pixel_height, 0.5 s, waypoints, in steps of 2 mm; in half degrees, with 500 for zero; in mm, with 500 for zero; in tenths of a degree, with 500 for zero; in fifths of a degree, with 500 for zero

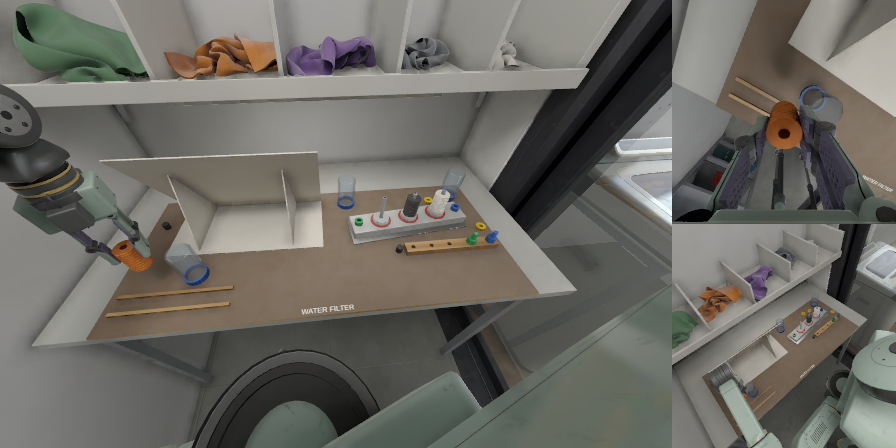R -396 343 252, -1 100 0, 81 1 58, 35. Base. Head -24 47. Camera 1307, 0 73 68, 100 0 0

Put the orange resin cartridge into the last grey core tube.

R218218507499500499497 B500500500
